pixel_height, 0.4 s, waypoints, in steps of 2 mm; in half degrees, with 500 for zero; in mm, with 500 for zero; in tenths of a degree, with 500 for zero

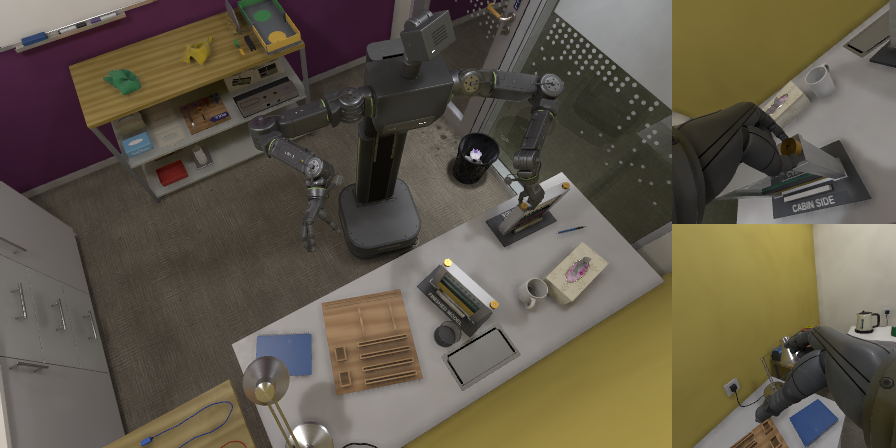R -49 995 430, 46 53 -72, -71 -27 -65, 81, tips 13 -10 103, 18 89 104, 3 90 105, -11 90 102, -24 88 86. L 688 1303 699, 0 100 1, -62 0 78, 10, tips 13 -23 104, 13 -55 105, 5 -37 60, -8 -34 53, -18 -33 49. Base. Camera 2291, -2 90 43, 100 2 0

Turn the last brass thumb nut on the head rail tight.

R325239648 L524204494500569501490t502478492i504522491m500500496r500500497l501499498 B500500500
